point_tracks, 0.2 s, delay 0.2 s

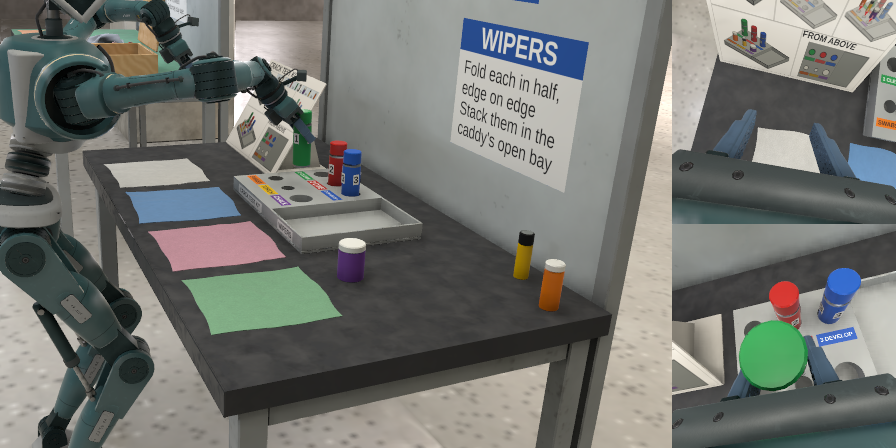R -77 -223 1945, 55 65 53, 42 33 -84, 45. L -399 -409 2182, 41 76 51, 42 34 -84, 66. Base. Camera 1500, 5 -94 -35
0: (276.4, 99.0, 1.881)
1: (299.5, 131.1, 1.972)
2: (309.5, 137.2, 1.917)
10: (171.4, 40.3, 2.120)
11: (197.5, 80.5, 2.146)
12: (189.3, 75.0, 2.218)
base: (0.000, 0.000, 0.000)

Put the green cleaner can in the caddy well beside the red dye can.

0: (276.5, 99.1, 1.889)
1: (299.9, 131.3, 1.977)
2: (309.1, 136.9, 1.927)
10: (171.4, 40.4, 2.120)
11: (197.5, 80.6, 2.146)
12: (189.3, 75.1, 2.218)
